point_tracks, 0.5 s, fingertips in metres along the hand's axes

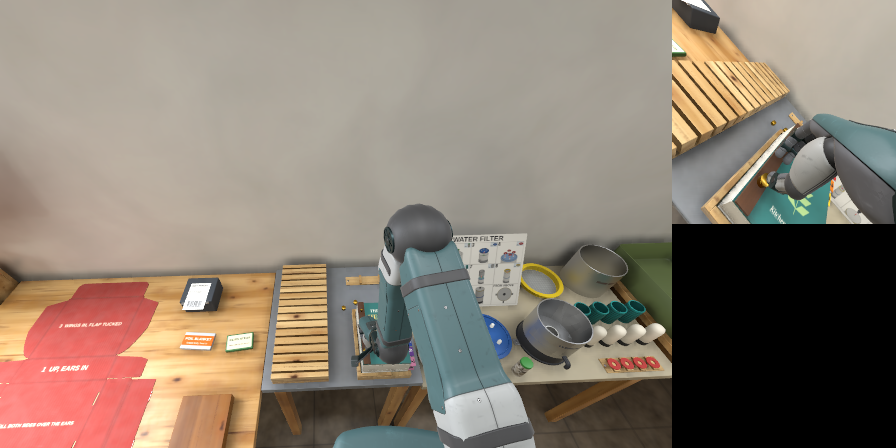R 92 361 913, 0 72 69, -20 -68 71, 23, tips 15 28 123, 21 66 125, 4 66 125. Base. Camera 1029, 0 -72 -70
0: (367.9, 320.8, 0.829)
1: (366.8, 346.7, 0.897)
2: (363.0, 333.4, 0.928)
3 thumb: (0.015, 0.028, 0.123)
4 index: (0.021, 0.066, 0.125)
5 middle: (0.004, 0.066, 0.125)
base: (0.000, 0.000, 0.000)

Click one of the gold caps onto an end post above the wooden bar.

0: (367.8, 322.3, 0.824)
1: (366.9, 348.4, 0.892)
2: (362.9, 334.3, 0.924)
3 thumb: (0.015, 0.026, 0.125)
4 index: (0.021, 0.065, 0.125)
